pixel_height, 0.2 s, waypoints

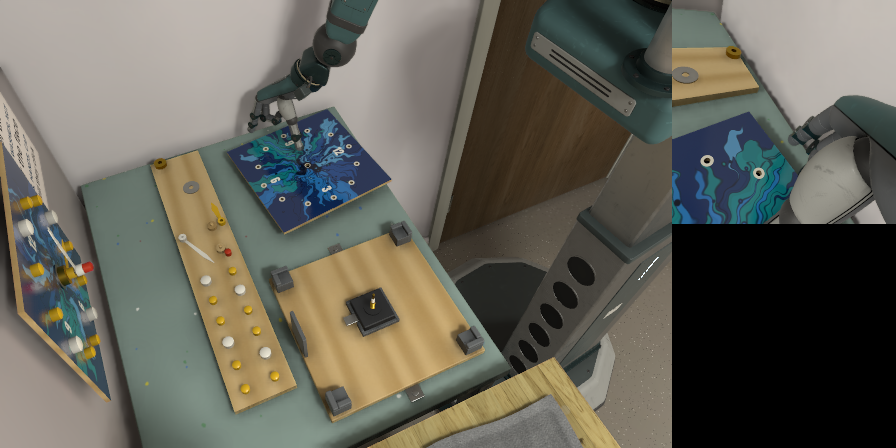R -126 783 804, -8 95 -29, -86 8 51, 72, tips 15 -12 123, 15 106 124, 6 43 74. Base. Camera 840, 0 80 60, 100 1 0

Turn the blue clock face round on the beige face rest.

R275138049500500500499t500501500i500500500m500500500 B500500500
